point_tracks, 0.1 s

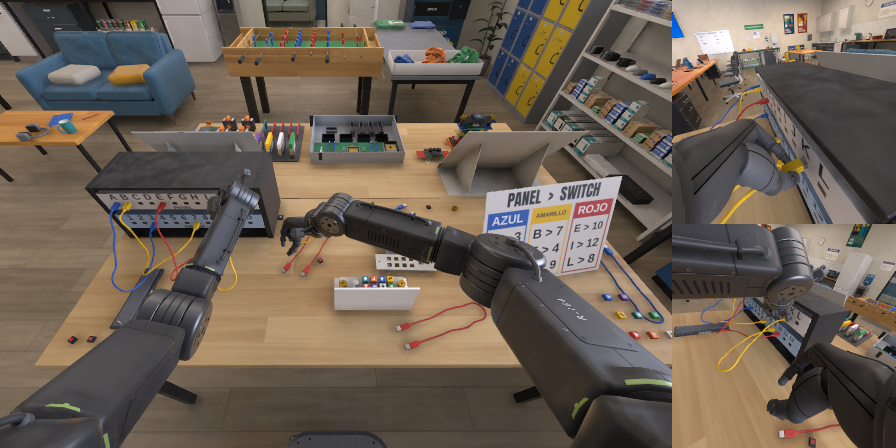R -124 59 671, -37 78 50, -55 -62 56, 11, tips 13 22 105, 13 56 106, 6 36 62, -8 34 55, -18 32 50. L -319 -49 793, 1 13 99, 100 2 -1, 4, tips 13 -26 105, 13 -50 106, 5 -36 60, -8 -34 53, -18 -33 48. Base. Head 0 48. Camera 741, 0 -66 -75
0: (300.3, 207.8, 0.611)
1: (288.7, 250.4, 0.662)
2: (283.1, 242.1, 0.680)
3: (0.013, 0.022, 0.105)
4: (0.013, 0.056, 0.106)
5: (0.006, 0.036, 0.062)
6: (-0.008, 0.034, 0.055)
7: (-0.018, 0.032, 0.050)
10: (209.1, 197.9, 0.674)
11: (232.4, 206.8, 0.793)
12: (224.3, 206.7, 0.793)
13: (0.013, -0.026, 0.105)
14: (0.013, -0.050, 0.106)
15: (0.005, -0.036, 0.060)
16: (-0.008, -0.034, 0.053)
17: (-0.018, -0.033, 0.048)
base: (0.000, 0.000, 0.000)
head: (-0.001, 0.839)

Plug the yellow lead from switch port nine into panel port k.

0: (300.3, 207.9, 0.610)
1: (288.7, 250.4, 0.662)
2: (283.2, 242.2, 0.679)
6: (-0.008, 0.034, 0.056)
7: (-0.017, 0.033, 0.049)
10: (207.9, 202.6, 0.671)
11: (231.6, 208.6, 0.790)
12: (224.7, 208.3, 0.791)
13: (0.013, -0.029, 0.104)
14: (0.013, -0.047, 0.105)
15: (0.005, -0.037, 0.060)
